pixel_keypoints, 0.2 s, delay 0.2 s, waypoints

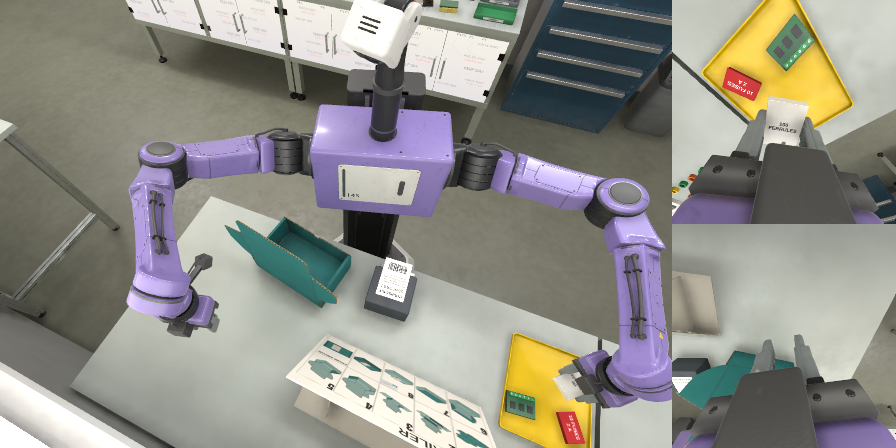R -277 210 713, 1 51 86, -99 -10 7, 30. L 539 360 761, 2 51 86, -31 -81 49, 48. Base. Camera 958, -2 -51 -86

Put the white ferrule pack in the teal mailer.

R346619501380648500358644500 L783735462736723465755767469 B500500500
